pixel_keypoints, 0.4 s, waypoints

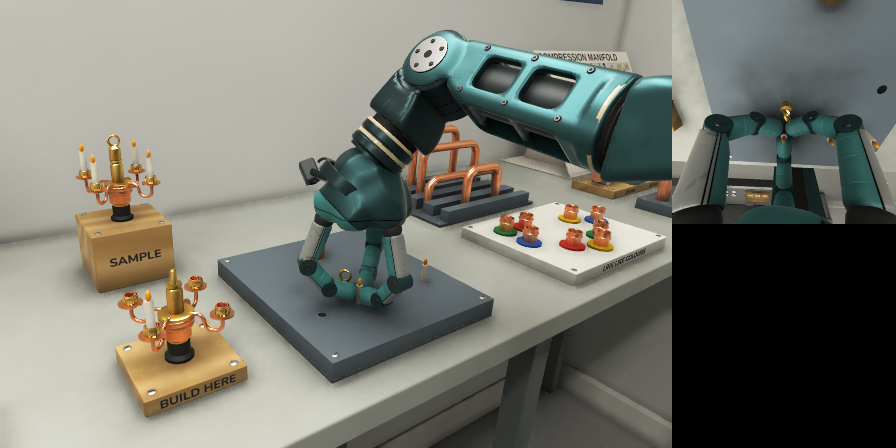R 24 80 551, -4 93 36, 98 -3 18, 7, tips 0 -11 136, 10 6 137, -11 6 136. Camera 286, 4 -93 -36

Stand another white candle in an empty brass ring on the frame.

R528450500512610501530608499t500503498i495497497m505497497
